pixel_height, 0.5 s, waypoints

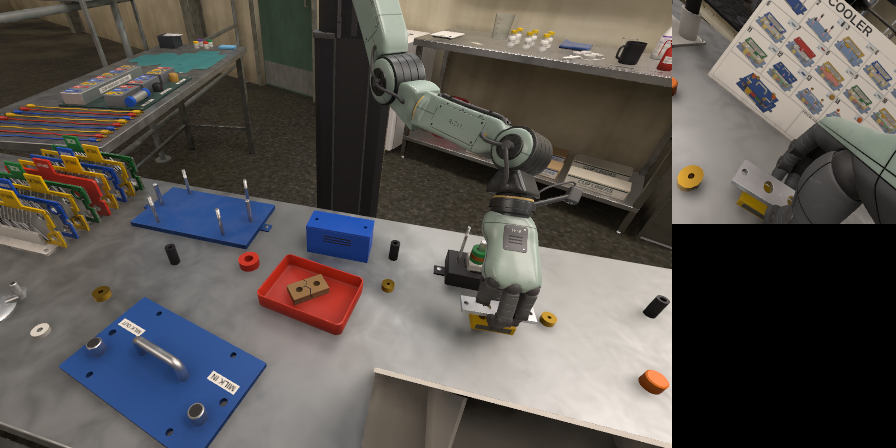R 289 467 371, 0 100 0, -23 0 -97, 28, tips 19 30 148, 31 76 151, 8 77 150, -13 50 70. Camera 518, 1 62 79, 100 -2 0

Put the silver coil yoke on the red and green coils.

R500301066500500500485t501510498i499494498m500497499r500501498
